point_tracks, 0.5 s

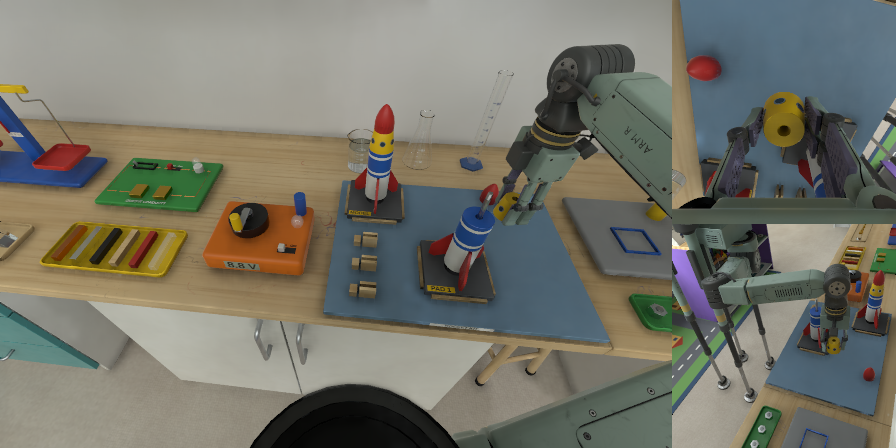R 334 -34 599, 0 67 74, 8 74 -67, 46. Base. Camera 538, 0 -67 -74
0: (540.6, 152.3, 0.510)
1: (502.2, 193.4, 0.621)
2: (517.9, 217.6, 0.576)
base: (0.000, 0.000, 0.000)

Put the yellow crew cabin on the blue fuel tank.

0: (559.0, 89.9, 0.396)
1: (507.0, 155.8, 0.503)
2: (527.7, 178.9, 0.464)
